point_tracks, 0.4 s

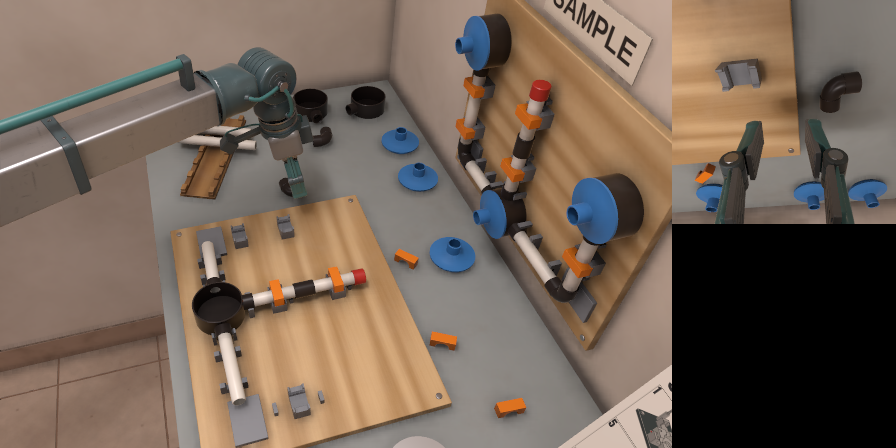R -72 -78 1072, 15 65 74, -22 -71 67, 38. Base. Camera 1662, 1 -69 -72
0: (280.9, 129.2, 0.983)
1: (298.3, 190.9, 1.053)
2: (292.6, 169.7, 1.092)
base: (0.000, 0.000, 0.000)

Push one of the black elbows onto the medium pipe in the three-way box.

0: (303.6, 81.6, 1.085)
1: (310.8, 142.5, 1.153)
2: (306.4, 124.5, 1.192)
